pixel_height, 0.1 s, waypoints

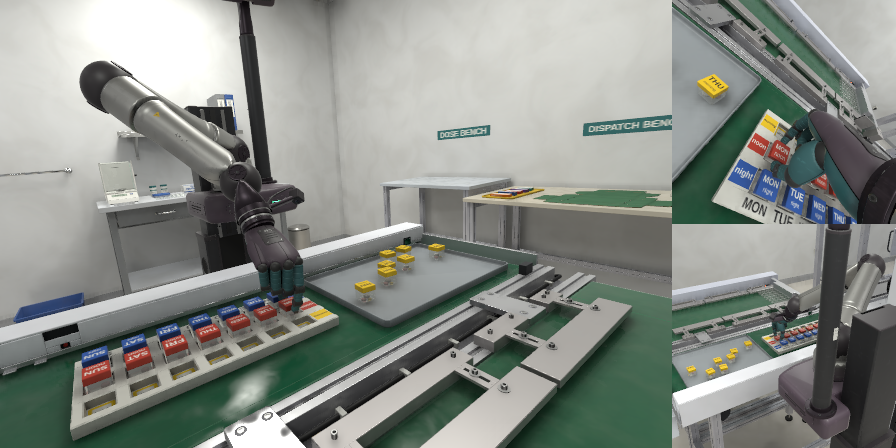R -102 247 550, 0 100 0, 59 0 -80, 18, tips 16 24 124, 15 69 125, 7 45 63, -10 43 55, -22 42 50. Base. Camera 286, -2 21 98, 100 8 0

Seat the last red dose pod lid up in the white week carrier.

R288300039500501500502t500497500i500500500r500499500l500500500 B499500500
